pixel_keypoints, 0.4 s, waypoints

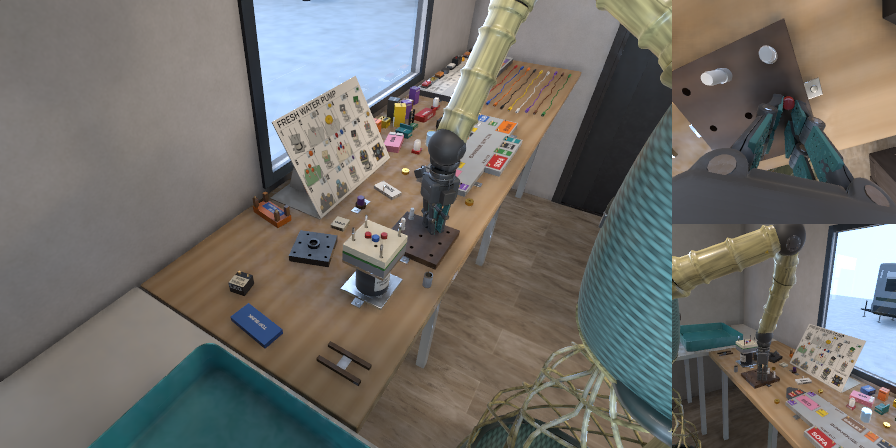R 264 -2 1130, 1 78 62, 95 -20 24, 14. Base. Camera 744, 0 -78 -63

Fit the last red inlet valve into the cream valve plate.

R602439496592496497600494496 B500500500
